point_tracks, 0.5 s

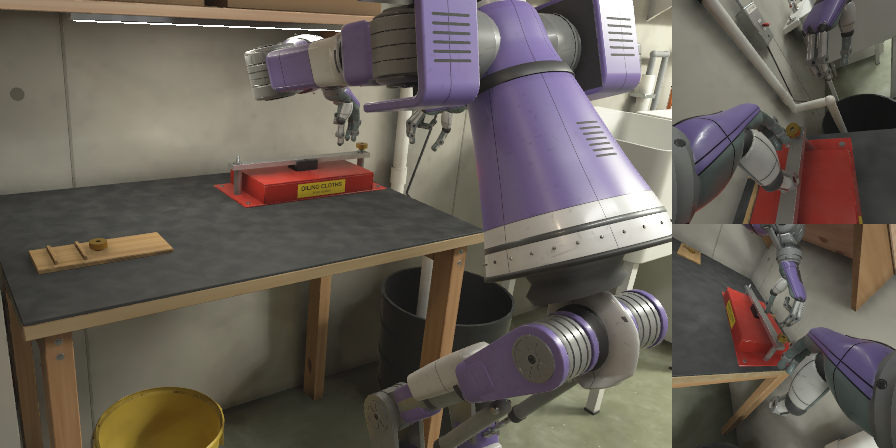R 224 -208 1572, -31 89 34, -94 -33 0, 43, tips 15 18 124, 24 76 126, 7 75 125, -10 40 66. L 24 -213 1526, -7 93 36, -41 30 -86, 44, tips 15 -17 125, 24 -77 126, 7 -76 125, -10 -40 66. Base. Camera 433, 7 -94 -34
0: (440.7, 95.7, 1.531)
1: (434.8, 145.1, 1.573)
2: (411.4, 136.8, 1.572)
3: (0.015, 0.018, 0.124)
4: (0.024, 0.076, 0.126)
5: (0.007, 0.075, 0.125)
6: (-0.010, 0.040, 0.066)
10: (348.5, 87.4, 1.483)
11: (339.4, 138.9, 1.498)
12: (349.8, 134.3, 1.554)
13: (0.015, -0.017, 0.125)
14: (0.024, -0.077, 0.126)
15: (0.007, -0.076, 0.125)
16: (-0.010, -0.040, 0.066)
base: (0.000, 0.000, 0.000)

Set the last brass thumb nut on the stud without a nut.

0: (440.7, 95.6, 1.531)
1: (434.8, 145.0, 1.573)
2: (411.4, 136.7, 1.572)
10: (306.9, 90.5, 1.394)
11: (300.3, 145.7, 1.410)
12: (309.3, 139.3, 1.468)
